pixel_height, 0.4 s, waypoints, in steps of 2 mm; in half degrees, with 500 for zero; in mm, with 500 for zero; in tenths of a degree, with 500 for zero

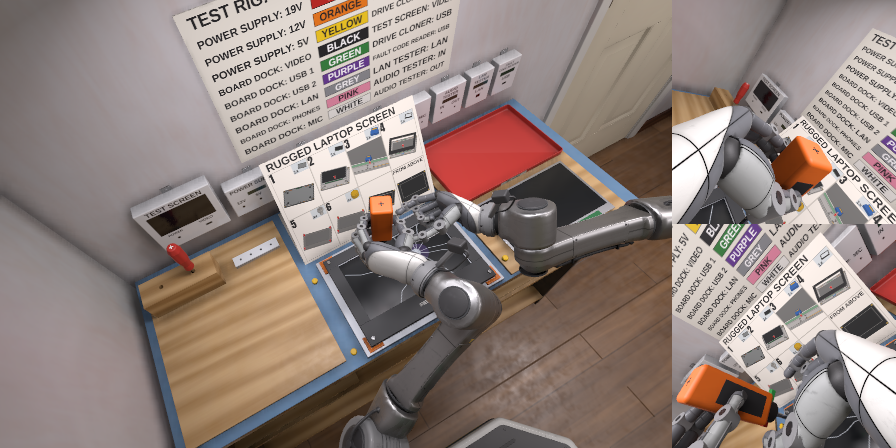R 78 690 422, -93 25 -26, -18 30 94, 46, tips 12 8 133, 17 93 134, 6 47 80, -11 43 71. L 22 645 403, -4 33 94, 100 -1 4, 35, tips 14 -24 134, 25 -75 135, 7 -76 136, -12 -77 131. Base. Camera 1726, -9 85 53, 99 10 0

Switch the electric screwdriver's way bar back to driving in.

R397227515500500500501t500500501i500500500m500500500r500500500 L380220541500500500485t503457483i498525492m499514496r501507498 B500500500
